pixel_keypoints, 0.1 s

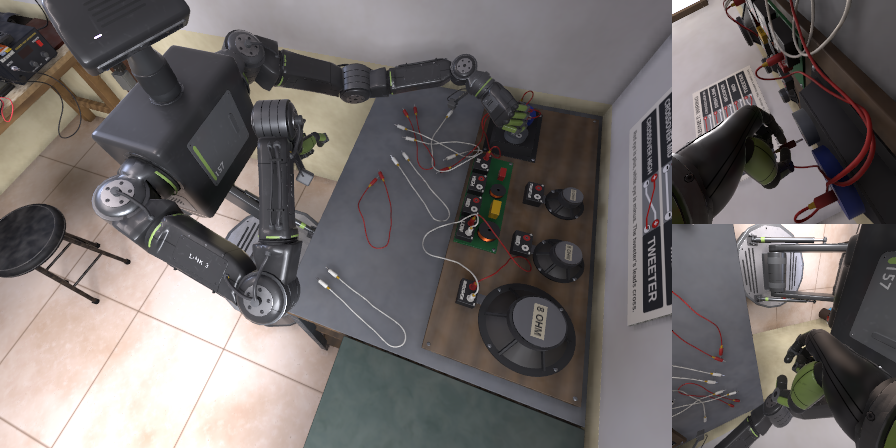R -40 -179 766, 63 -28 73, -65 32 69, 10, tips 17 29 106, 18 65 107, 6 44 74, -10 40 66, -21 39 60. L 518 -280 900, 97 17 16, 10 -91 41, 1, tips 17 -35 107, 19 -55 108, 6 -45 64, -10 -43 57, -22 -42 52. Base. Camera 807, -9 -46 -88

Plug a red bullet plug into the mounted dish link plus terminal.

R443393500487377497477388503i500501500m499500500r500500500l500500500 L649331505688344503689349506t501496498i501504498m500500500l500500500 B500500500
